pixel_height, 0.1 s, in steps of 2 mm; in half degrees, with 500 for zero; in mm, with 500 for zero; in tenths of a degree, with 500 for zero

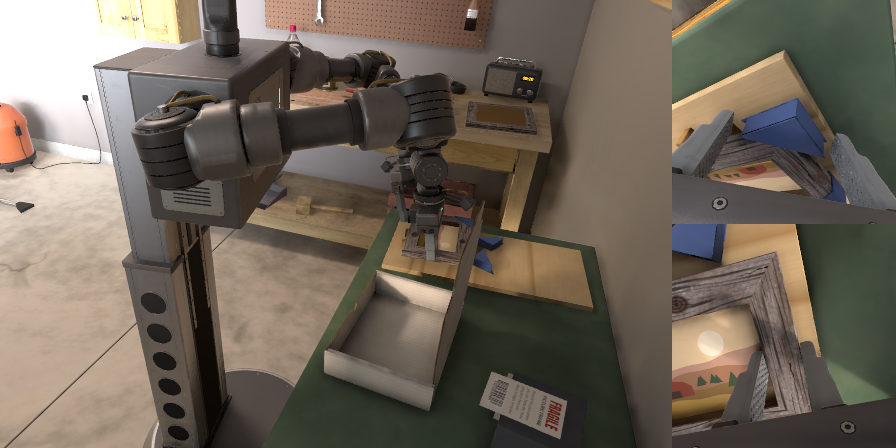R 246 611 939, 16 98 -6, -30 -1 -95, 30. L 241 618 1129, 20 91 -36, 86 1 52, 86. Base. Camera 1525, 2 50 86, 100 -4 0

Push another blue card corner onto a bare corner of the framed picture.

R431249457501500500470 L413211453516487513488 B500500500
